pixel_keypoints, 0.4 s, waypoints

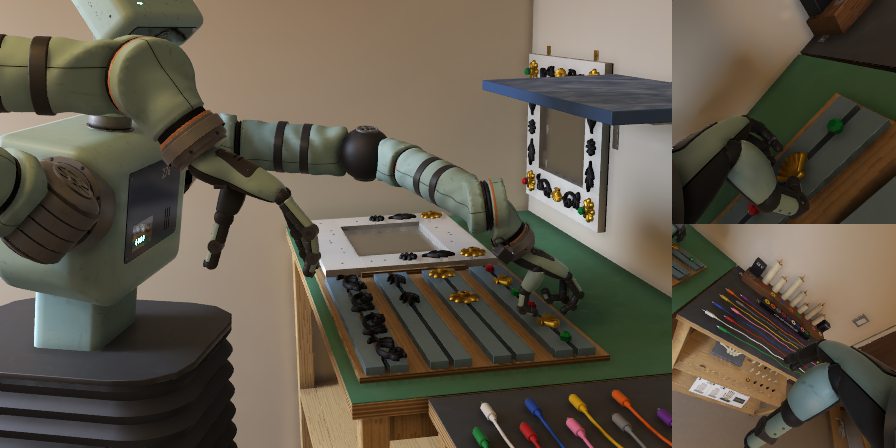R -73 36 819, 3 97 25, 98 2 -21, 81, tips 13 -10 103, 18 89 104, 3 90 105. L 323 140 1292, 3 97 25, -99 7 -13, 22, tips 13 -15 91, 14 -63 92, 5 -36 62. Base. Camera 495, -3 -97 -24

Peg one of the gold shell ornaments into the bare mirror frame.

R417369500 L713538503696652503725649503t501500500i500500500m500500500 B500500500
